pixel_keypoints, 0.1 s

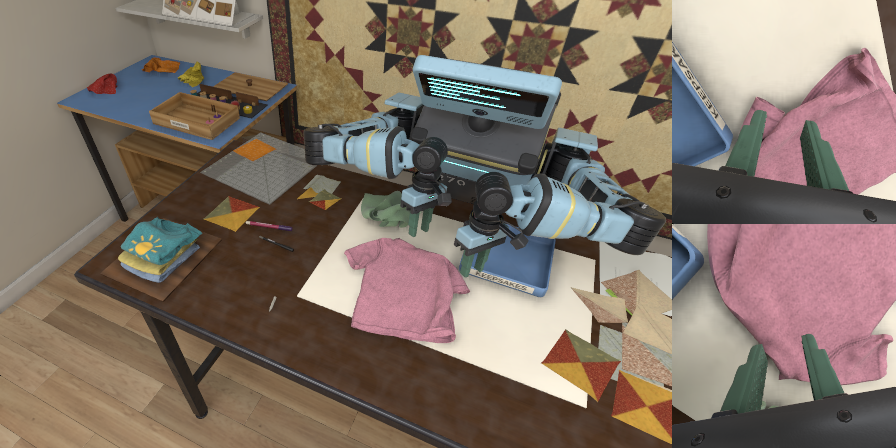R 217 13 1143, -3 84 54, -82 29 -49, 33. L 322 105 1034, -3 81 58, -89 25 -39, 33. Base. Camera 900, -1 -74 -68

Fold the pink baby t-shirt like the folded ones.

R588447496591504496574511499 L645510491623575492644566492
